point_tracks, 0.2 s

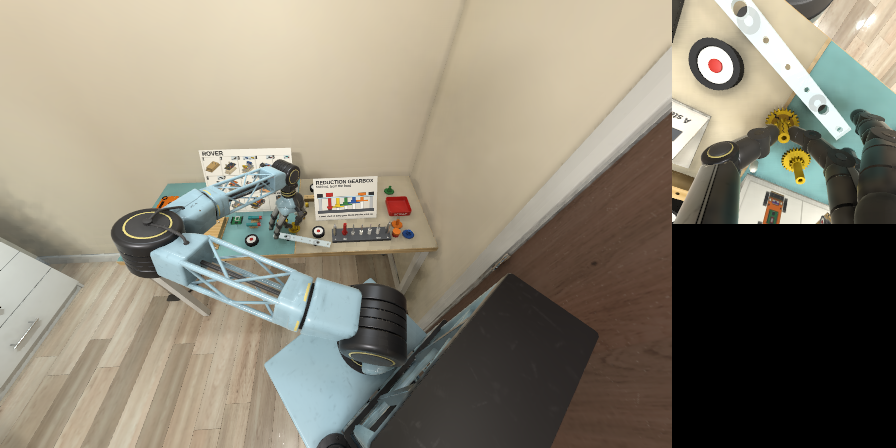R -198 -3 1033, -4 67 74, -84 37 -38, 8, tips 0 -18 175, 30 95 176, 0 14 178, -30 95 177. Base. Camera 1634, 0 -64 -77
0: (289.3, 203.2, 0.944)
1: (295.0, 221.2, 1.038)
2: (289.3, 223.5, 1.028)
3: (0.000, -0.018, 0.175)
4: (0.030, 0.095, 0.176)
5: (0.000, 0.014, 0.178)
6: (-0.030, 0.095, 0.177)
base: (0.000, 0.000, 0.000)

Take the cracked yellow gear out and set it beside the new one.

0: (289.3, 203.2, 0.944)
1: (295.2, 221.1, 1.039)
2: (289.1, 223.6, 1.027)
3: (0.000, -0.019, 0.175)
5: (0.000, 0.015, 0.178)
6: (-0.030, 0.095, 0.176)
